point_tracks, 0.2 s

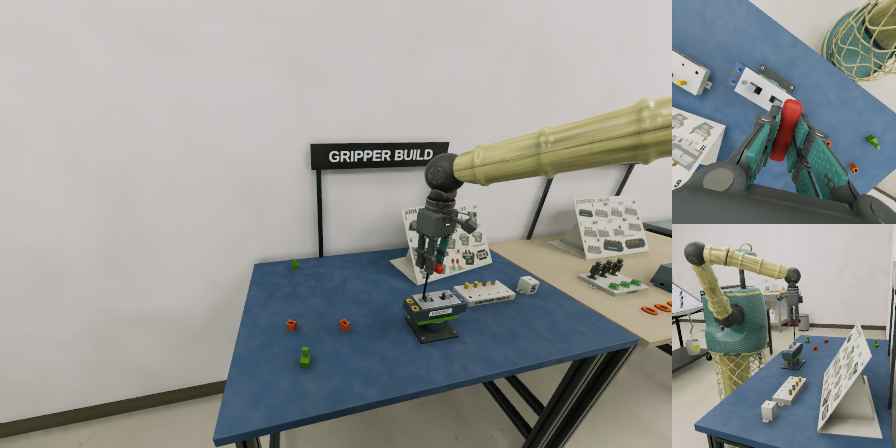R 244 101 586, 0 92 38, -89 18 -43, 19. Base. Camera 559, 0 -92 -39
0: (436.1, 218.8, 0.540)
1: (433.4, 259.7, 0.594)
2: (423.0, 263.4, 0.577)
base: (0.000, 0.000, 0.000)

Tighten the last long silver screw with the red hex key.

0: (435.6, 218.8, 0.540)
1: (428.5, 259.9, 0.593)
2: (426.7, 263.3, 0.578)
